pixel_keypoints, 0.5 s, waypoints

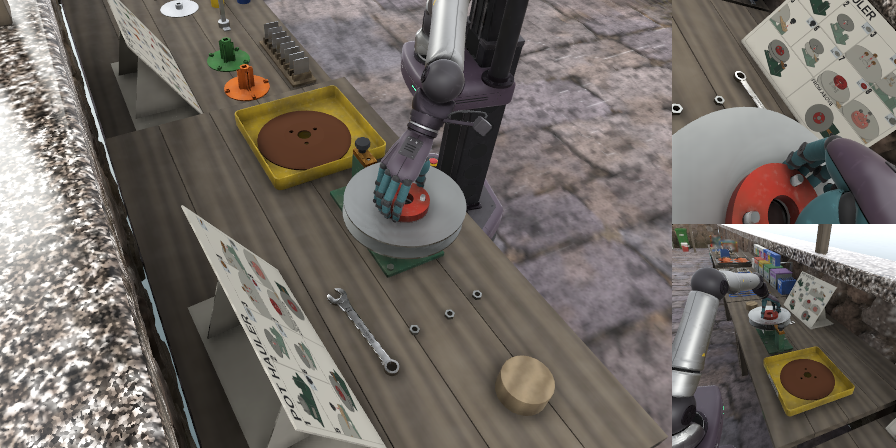R 140 -48 1084, 0 66 75, -59 61 -54, 91, tips 15 -9 124, 21 97 126, 4 98 125, -12 95 122, -28 92 108. Base. Camera 1674, 1 -68 -73

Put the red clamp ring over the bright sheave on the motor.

R575394501584438503553488500t500488494i500515496m500516496r500517497l500513493
